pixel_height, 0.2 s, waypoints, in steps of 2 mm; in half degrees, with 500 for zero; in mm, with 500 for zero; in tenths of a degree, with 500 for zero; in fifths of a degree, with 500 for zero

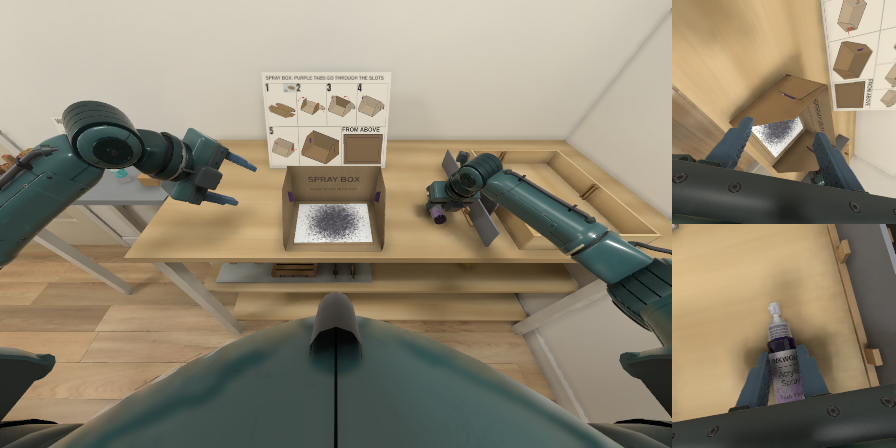R 295 463 481, 0 89 45, 100 0 0, 29. L -197 292 368, 39 76 52, 52 -65 56, 70. Base. Head 0 49. Camera 1266, 0 75 66, 100 0 0

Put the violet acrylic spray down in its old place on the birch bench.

R435205402500500500531 B500500500 E500499
